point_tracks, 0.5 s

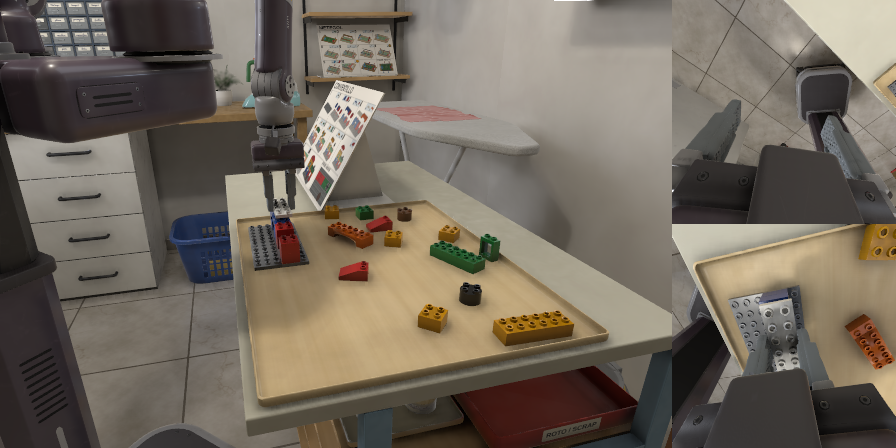R -110 -42 894, 2 93 36, 97 -10 21, 31. L -410 -363 1072, 1 93 36, 68 26 -69, 94. Base. Camera 362, -2 -93 -37
0: (275.8, 141.7, 0.851)
1: (266.9, 203.2, 0.889)
2: (292.4, 200.9, 0.900)
10: (154.4, 14.7, 1.028)
11: (172.9, 70.7, 1.033)
12: (152.8, 69.6, 1.111)
base: (0.000, 0.000, 0.000)

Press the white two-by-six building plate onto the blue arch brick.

0: (274.6, 144.7, 0.852)
1: (268.9, 205.8, 0.891)
2: (288.2, 204.0, 0.899)
10: (154.4, 14.7, 1.029)
11: (172.8, 70.8, 1.033)
12: (152.8, 69.6, 1.111)
